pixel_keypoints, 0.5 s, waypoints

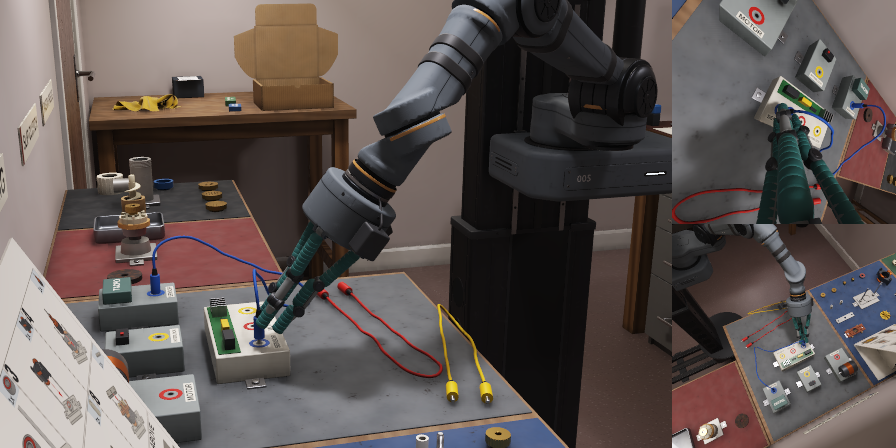R -81 116 1062, -57 79 23, -82 -54 -19, 15. Base. Camera 487, -1 -96 -29

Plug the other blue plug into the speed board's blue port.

R489542505443660505429648508 B500500500
